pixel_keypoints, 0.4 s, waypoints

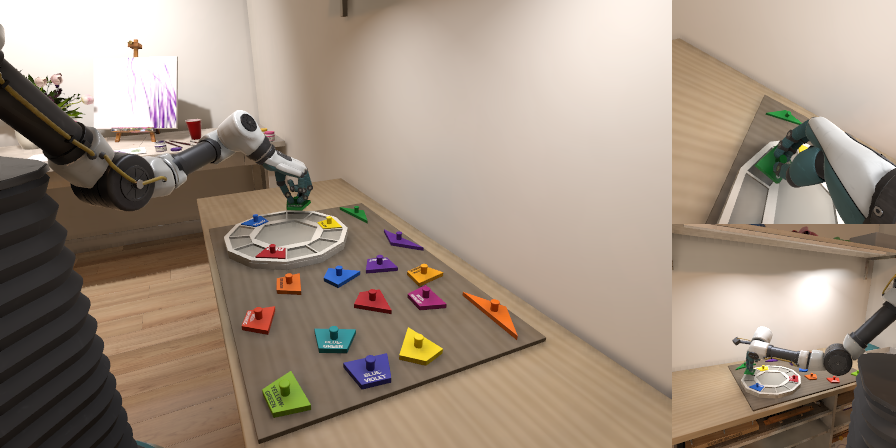R -107 -67 1002, 7 87 49, 97 -17 16, 5, tips 15 37 125, 24 57 125, 6 58 125, -10 41 64, -21 39 58. Base. Camera 407, -3 -92 -39

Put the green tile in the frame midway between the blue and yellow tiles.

R454402514457467514464466513t499503499i500499499m500499500r500500500l500500500 B500499500
